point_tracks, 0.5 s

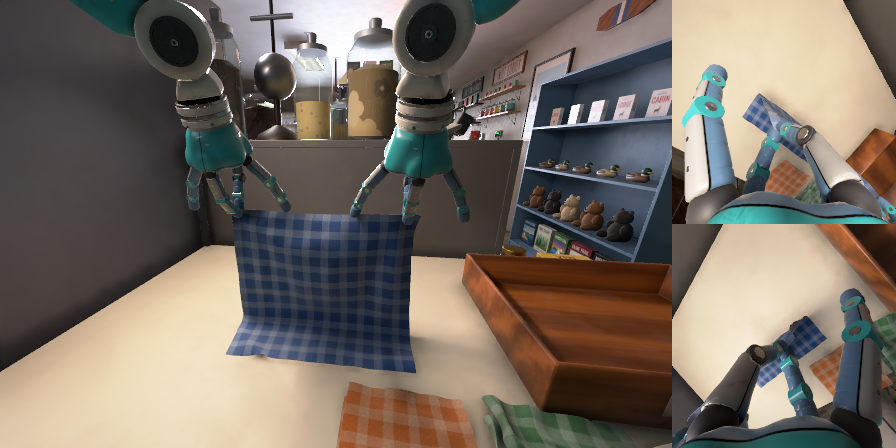R 104 -15 383, 5 78 63, -14 63 -77, 0, tips 0 -5 124, 76 0 122, 0 3 126, -76 0 122. L -152 -30 416, 6 78 63, 12 -63 77, 0, tips 0 -1 123, 76 0 122, 0 -9 126, -75 0 122. Base. Head 9 17. Camera 316, 0 -96 -30
0: (419.8, 129.3, 0.308)
1: (406.9, 208.4, 0.390)
2: (407.9, 216.6, 0.375)
3: (0.000, -0.005, 0.124)
4: (0.076, 0.000, 0.122)
5: (0.000, 0.003, 0.126)
6: (-0.076, 0.000, 0.122)
10: (210.5, 127.4, 0.341)
11: (240.3, 200.5, 0.424)
12: (235.2, 207.9, 0.409)
13: (0.000, -0.001, 0.123)
14: (0.076, 0.000, 0.122)
15: (0.000, -0.009, 0.126)
16: (-0.075, 0.000, 0.122)
base: (0.000, 0.000, 0.000)
head: (0.150, 0.300)

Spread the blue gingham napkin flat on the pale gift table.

0: (415.5, 150.7, 0.333)
1: (404.2, 220.5, 0.416)
2: (405.0, 228.7, 0.401)
3: (0.000, 0.013, 0.114)
5: (0.000, -0.025, 0.109)
10: (220.7, 146.9, 0.368)
11: (246.9, 212.1, 0.451)
12: (242.4, 219.4, 0.435)
13: (0.000, -0.016, 0.113)
14: (0.075, 0.000, 0.122)
15: (0.000, 0.018, 0.108)
